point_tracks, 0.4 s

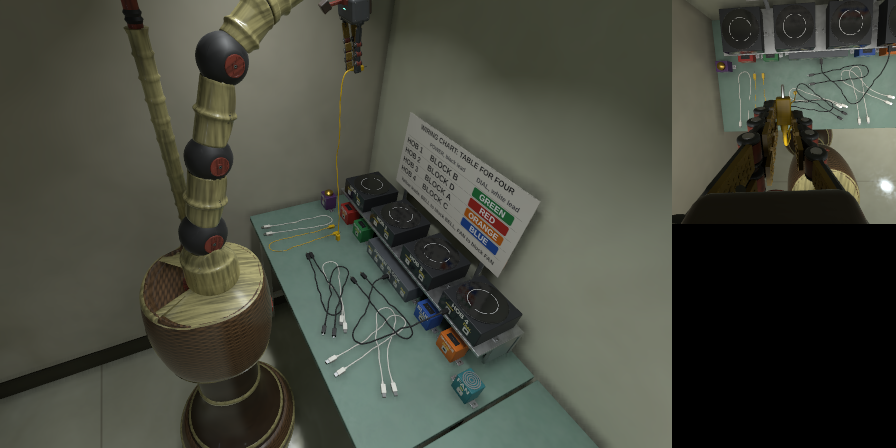R 56 -467 1026, 7 67 74, 43 64 -63, 15. Base. Camera 1164, 7 -75 -65
0: (352.7, 18.1, 0.938)
1: (351.3, 61.2, 1.037)
2: (356.9, 65.5, 1.015)
base: (0.000, 0.000, 0.000)

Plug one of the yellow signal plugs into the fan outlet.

0: (352.1, 17.8, 0.936)
1: (352.0, 61.9, 1.031)
2: (355.2, 64.4, 1.018)
